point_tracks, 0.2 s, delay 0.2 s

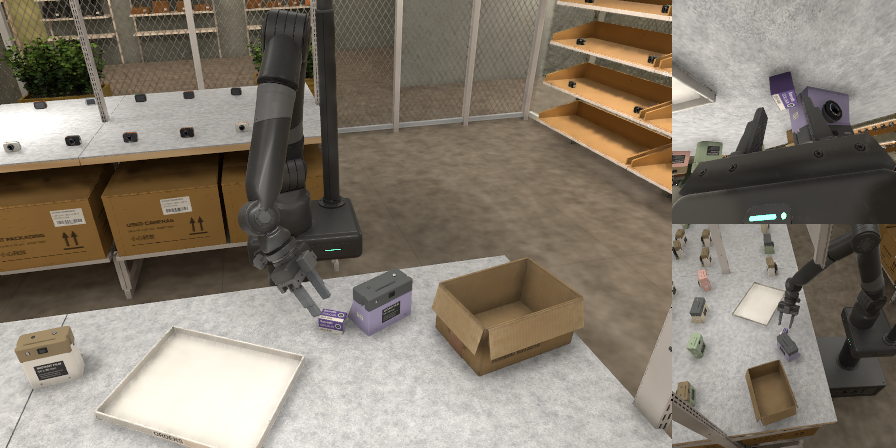R -35 166 1035, 54 80 26, 30 -47 83, 52. Camera 718, -3 -87 -49
0: (286.8, 256.9, 1.004)
1: (313.0, 311.2, 1.005)
2: (324.0, 291.0, 1.064)

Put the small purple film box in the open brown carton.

0: (291.5, 260.1, 1.005)
1: (317.7, 314.4, 1.007)
2: (328.3, 294.0, 1.066)
